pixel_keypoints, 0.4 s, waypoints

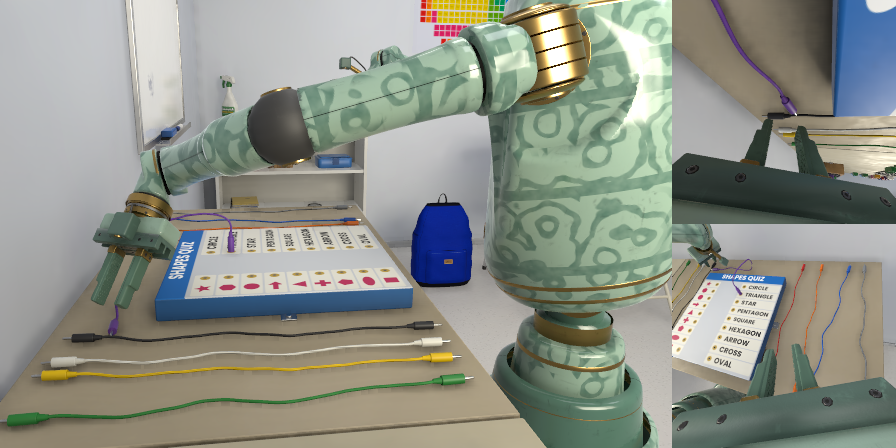R 1 -211 1290, -59 78 -19, -55 -21 81, 22. L -316 103 796, -23 88 -42, 94 9 -34, 30. Base. Camera 359, 1 -97 -26

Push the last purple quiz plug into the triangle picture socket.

R530303500 L307525510293641509262634509 B500500500
